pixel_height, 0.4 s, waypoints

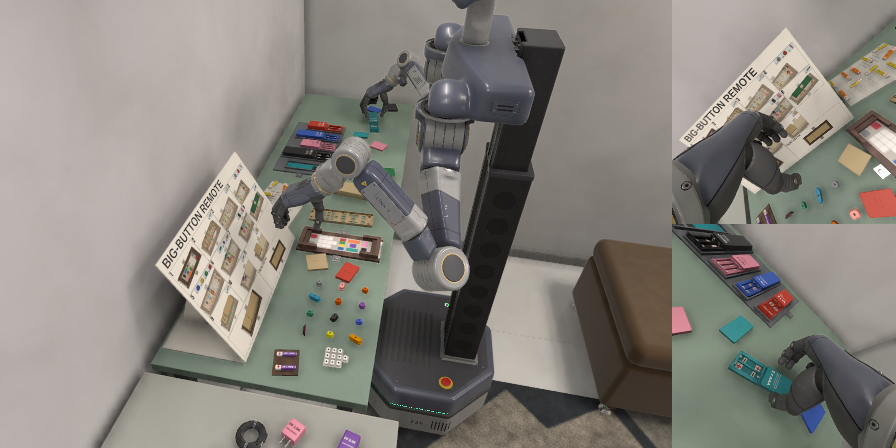R 179 872 1769, 0 100 0, -100 0 0, 45, tips 15 17 125, 24 77 126, 6 77 126, -10 40 66, -21 39 59. L -60 712 876, -1 100 0, 96 1 -29, 60, tips 15 -9 124, 21 -84 126, 4 -84 125, -12 -85 122, -28 -87 109. Base. Camera 915, 2 63 77, 100 -3 0

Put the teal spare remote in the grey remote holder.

R373117022500500501501t500500500i500500499m500500500r500500500l500500500 L300221204500500500501t500500500m500500500r500500500 B500500500
